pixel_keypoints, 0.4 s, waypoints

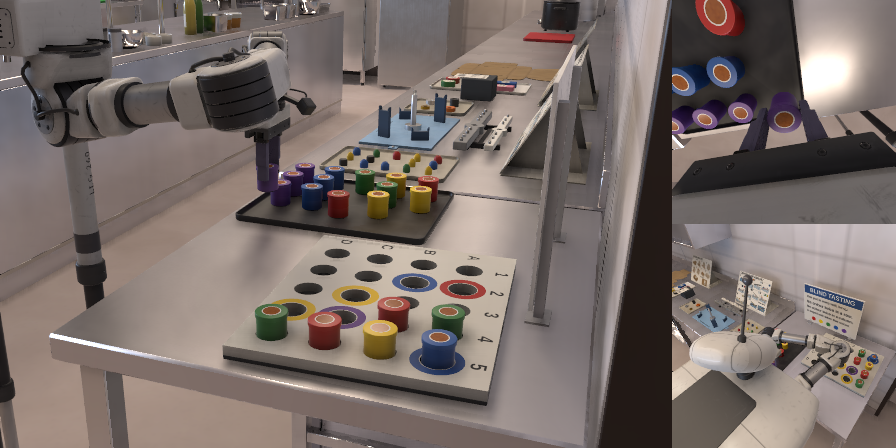R -127 -101 1407, -2 94 35, -30 32 -90, 42. Base. Camera 487, 2 -94 -34

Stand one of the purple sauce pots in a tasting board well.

R451338397456436399445448402 B500500500
